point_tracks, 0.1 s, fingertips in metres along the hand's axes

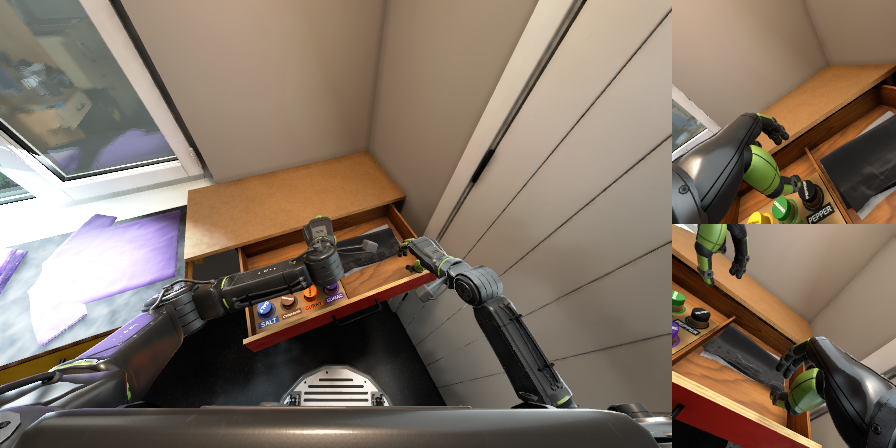R 204 104 654, -14 37 92, -33 -89 31, 25, tips 16 25 125, 24 66 125, 6 64 126, -10 40 66, -21 39 59. L -25 42 656, 4 31 95, 24 92 -31, 56, tips 15 -11 124, 24 -82 125, 7 -82 125, -10 -40 66, -22 -39 59. Base. Head 0 50. Camera 716, 0 -64 -77
0: (426.4, 247.8, 0.544)
1: (408.3, 266.1, 0.647)
2: (401.8, 251.6, 0.661)
3 thumb: (0.016, 0.025, 0.125)
4 index: (0.024, 0.066, 0.125)
5 middle: (0.006, 0.064, 0.126)
6 ring: (-0.010, 0.040, 0.066)
7 little: (-0.021, 0.039, 0.059)
10: (322.6, 224.8, 0.542)
11: (329.4, 249.8, 0.644)
12: (323.5, 225.3, 0.668)
13 thumb: (0.015, -0.011, 0.124)
14 index: (0.024, -0.082, 0.125)
15 middle: (0.007, -0.082, 0.125)
16 ring: (-0.010, -0.040, 0.066)
17 little: (-0.022, -0.039, 0.059)
base: (0.000, 0.000, 0.000)
head: (0.001, 0.873)

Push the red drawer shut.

0: (431.3, 261.3, 0.522)
1: (411.4, 276.2, 0.627)
2: (406.0, 264.0, 0.638)
3 thumb: (0.015, 0.030, 0.125)
4 index: (0.024, 0.062, 0.125)
5 middle: (0.006, 0.058, 0.126)
7 little: (-0.022, 0.039, 0.059)
10: (312.3, 224.7, 0.529)
11: (320.7, 249.6, 0.632)
12: (316.1, 224.2, 0.655)
15 middle: (0.007, -0.083, 0.125)
16 ring: (-0.010, -0.040, 0.065)
17 little: (-0.021, -0.040, 0.058)
head: (0.004, 0.872)
